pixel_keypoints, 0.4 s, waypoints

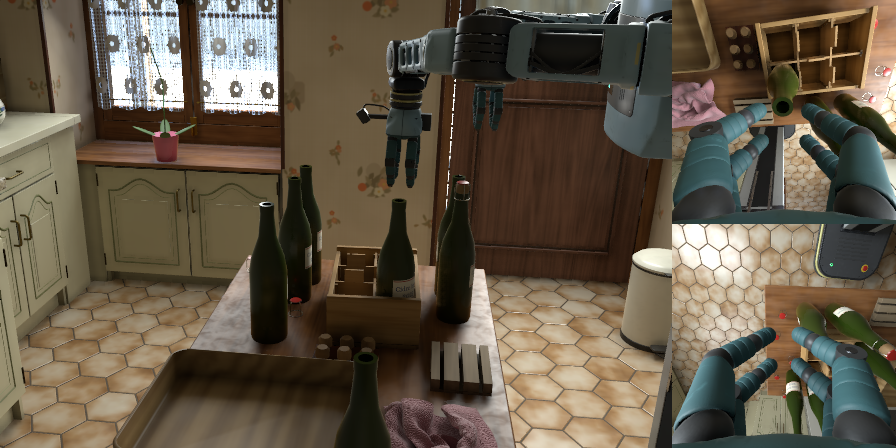R 341 -231 1623, -2 94 34, -7 34 -94, 14, tips 19 -15 131, 19 15 131, -19 15 131, -19 -15 131. L 127 -92 1365, -2 94 34, 20 -33 92, 33, tips 18 24 131, 19 -25 131, -19 -25 131, -19 25 131. Base. Camera 724, 1 -94 -34

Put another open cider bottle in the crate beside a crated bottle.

R652269500647345502648350498i500500500m500499500r500501500 L568328498566416496563426500t500501500i500500500m500500500r500500501 B500500500
